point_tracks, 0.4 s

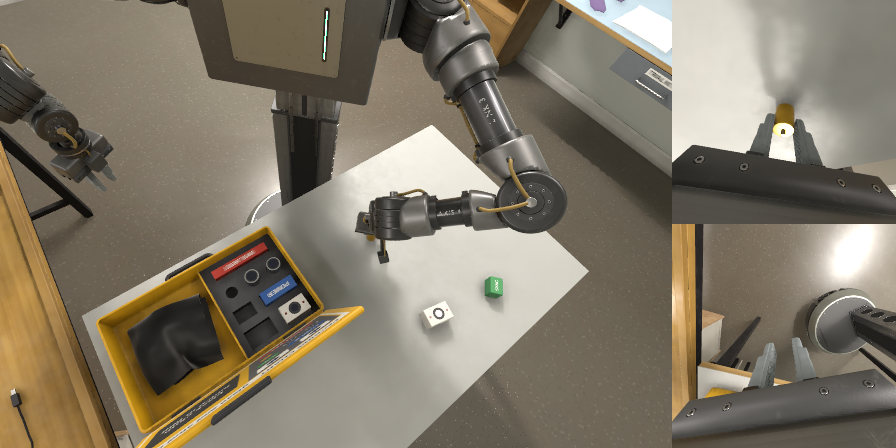R -567 -105 827, -8 47 88, 40 -79 46, 24. L 105 23 950, -3 19 98, -98 -19 0, 27. Camera 875, 9 -47 -88
0: (75.3, 147.4, 0.722)
1: (97.9, 186.7, 0.817)
2: (110.6, 173.7, 0.837)
10: (379.0, 223.0, 0.833)
11: (364.0, 229.7, 0.950)
12: (380.2, 232.8, 0.950)

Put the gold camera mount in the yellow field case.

0: (75.3, 147.4, 0.722)
1: (97.9, 186.7, 0.817)
2: (110.6, 173.6, 0.837)
10: (377.6, 212.2, 0.769)
11: (366.0, 222.4, 0.886)
12: (373.5, 223.3, 0.887)
